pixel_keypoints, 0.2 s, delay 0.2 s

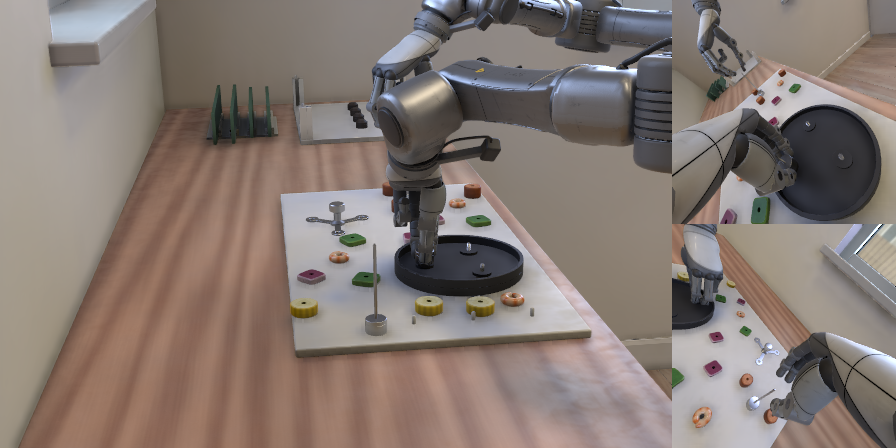R 111 -161 1486, 4 94 33, -89 18 -42, 32, tips 15 27 134, 26 75 135, 7 75 135, -11 44 72. L 117 35 1213, 2 95 31, -4 31 -95, 16, tips 16 -34 134, 25 -67 135, 6 -66 135, -11 -46 60. Base. Camera 473, -3 -95 -32

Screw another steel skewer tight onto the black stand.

R566238500580347499554353501t500500500i500500499m500500500r500500500 L587407500581542510592536492t502479492i498511496m500510496r500500501 B500500500
